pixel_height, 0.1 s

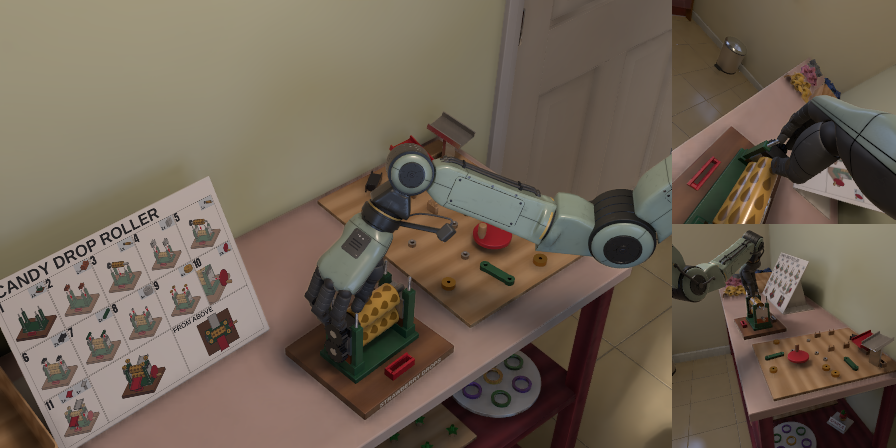R 19 1202 1166, -10 99 9, -69 0 -73, 25, tips 20 34 148, 27 78 150, 5 79 150, -17 75 146. Base. Camera 1358, 0 66 75, 100 0 0

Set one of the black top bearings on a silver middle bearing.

R347303171500501500503t500497501i500501500m500501500r500501500 B500500500
